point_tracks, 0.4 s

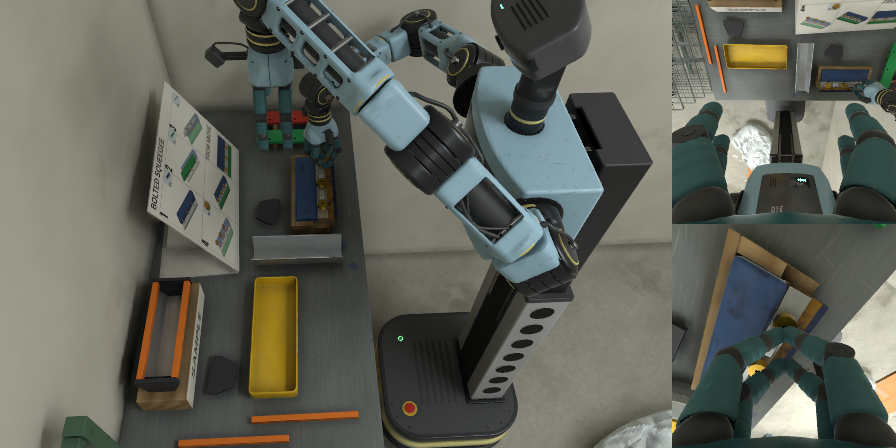R -34 -172 1441, 5 67 74, 85 -42 32, 0, tips 18 -5 130, 19 5 131, -19 5 131, -19 -5 131. L -96 -175 863, -1 61 79, -5 -79 61, 112, tips 19 66 131, 19 -66 131, -19 -66 131, -19 66 131. Base. Camera 1125, 1 -61 -80
0: (319.2, 122.7, 1.352)
1: (319.2, 160.3, 1.438)
2: (325.6, 157.4, 1.444)
3: (0.018, -0.005, 0.130)
4: (0.019, 0.005, 0.131)
5: (-0.019, 0.005, 0.131)
6: (-0.019, -0.005, 0.131)
10: (268.4, 49.1, 0.767)
11: (275.9, 87.5, 0.902)
12: (274.5, 142.7, 0.823)
13: (0.019, 0.066, 0.131)
14: (0.019, -0.066, 0.131)
15: (-0.019, -0.066, 0.131)
16: (-0.019, 0.066, 0.131)
base: (0.000, 0.000, 0.000)

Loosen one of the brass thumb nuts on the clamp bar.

0: (317.1, 122.8, 1.352)
1: (312.0, 157.3, 1.444)
2: (318.2, 160.3, 1.438)
3: (0.018, 0.011, 0.122)
4: (0.019, -0.020, 0.116)
5: (-0.019, -0.020, 0.115)
6: (-0.019, 0.020, 0.115)
10: (268.4, 49.1, 0.767)
11: (276.0, 87.5, 0.903)
12: (274.6, 142.7, 0.823)
